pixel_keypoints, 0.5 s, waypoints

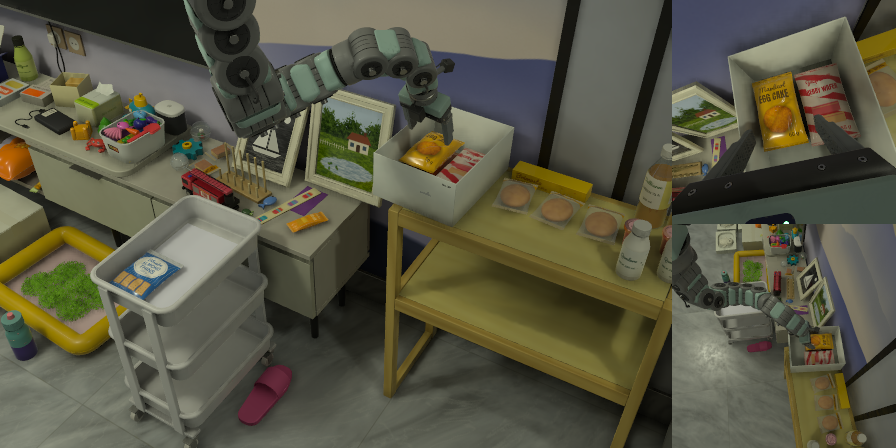R 228 -225 1772, 21 45 87, 80 43 -42, 91. Base. Camera 1843, -2 -77 -64

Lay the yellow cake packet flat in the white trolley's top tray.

R588346544575373542613399543 B501500500
